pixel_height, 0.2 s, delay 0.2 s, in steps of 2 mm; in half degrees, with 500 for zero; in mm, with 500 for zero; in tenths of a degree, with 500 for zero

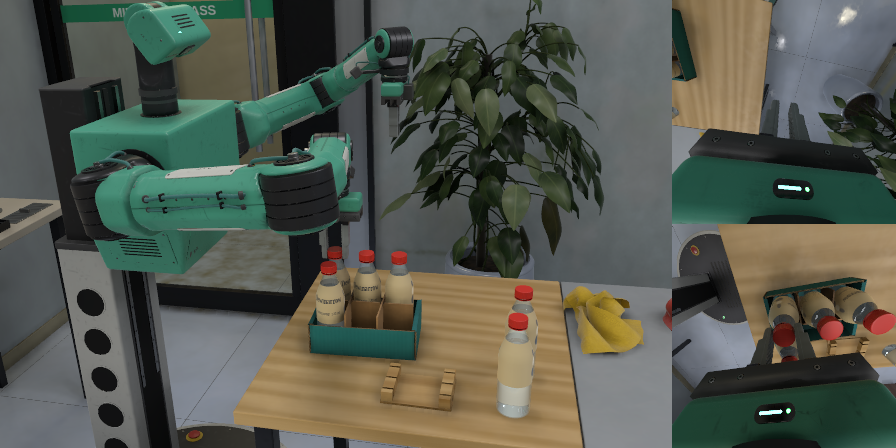R -22 534 1262, 0 100 -1, 98 -1 -17, 30. L 128 373 1622, 0 100 0, 22 0 98, 15. Base. Camera 1493, -1 35 94, 100 4 0

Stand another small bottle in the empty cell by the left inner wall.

R334252478500500500494 L393130560 B500500500
